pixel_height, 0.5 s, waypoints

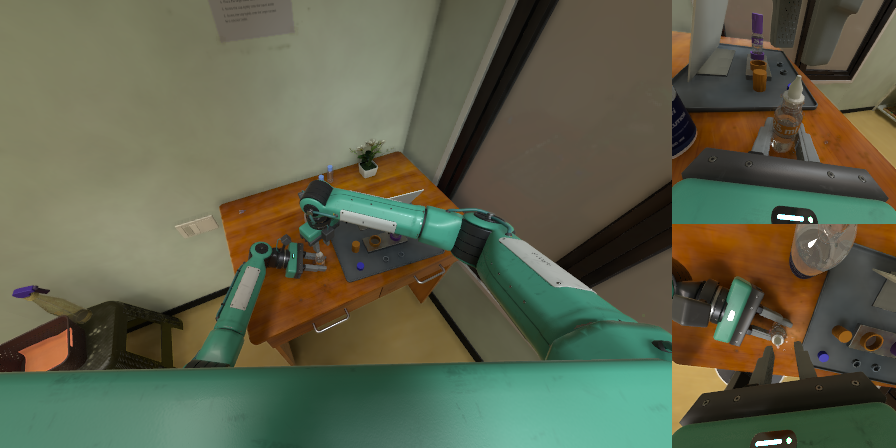R -45 648 423, 0 100 0, 73 -1 68, 30. L -46 754 418, 94 33 6, 6 1 -100, 30. Base. Head -1 52. Camera 777, 0 79 62, 100 0 0

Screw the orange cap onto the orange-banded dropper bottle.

R356234093499473500518 L322262022500500500494 B500500500
